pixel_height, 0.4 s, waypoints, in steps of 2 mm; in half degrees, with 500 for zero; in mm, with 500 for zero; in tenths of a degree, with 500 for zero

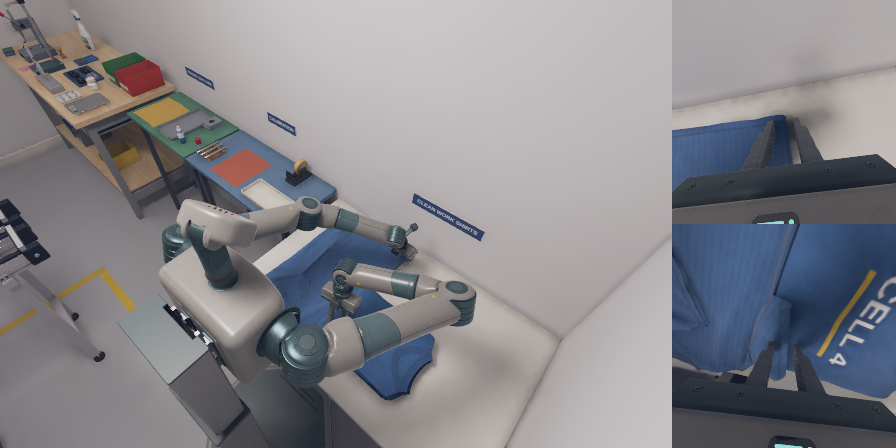R 1 1201 611, -12 97 -19, 84 0 -55, 34. L 307 1251 954, 34 88 33, 71 0 -71, 34. Base. Camera 1276, 0 74 67, 100 0 0

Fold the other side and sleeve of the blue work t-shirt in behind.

R335325032500500499501 L406256009500500500500 B500500500
